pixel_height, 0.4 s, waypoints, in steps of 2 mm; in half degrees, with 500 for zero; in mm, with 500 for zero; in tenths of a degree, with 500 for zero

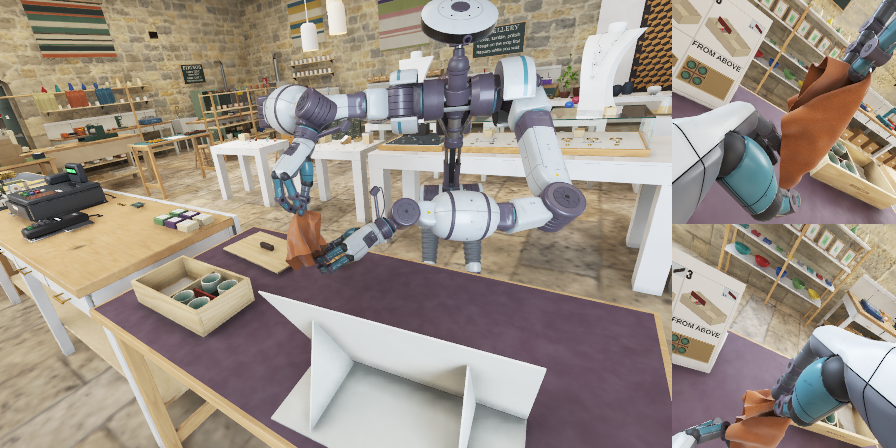R -124 286 804, 0 100 0, -70 0 -71, 0, tips 19 46 154, 31 61 154, 5 60 154. L -81 454 857, -85 42 32, 31 -9 95, 48, tips 21 -24 153, 30 -92 155, 6 -93 154. Base. Camera 1421, -4 39 92, 99 11 0

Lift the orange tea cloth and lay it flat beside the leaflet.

R298207568500500500501t505531488i497481492m502491495 L318254482500500500501t500500500 B500500500
